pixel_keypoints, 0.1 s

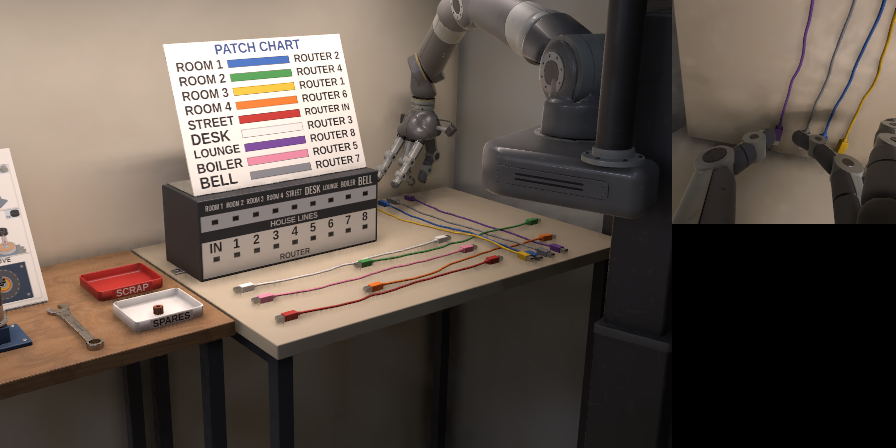R 209 -124 2205, -5 94 33, -70 21 -68, 21, tips 0 -23 176, 30 122 159, 0 21 178, -30 122 159. Base. Camera 604, 0 -96 -29

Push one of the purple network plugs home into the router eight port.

R580363509582428511570433509t500500500i500503497m500500500r500503497 B500500500
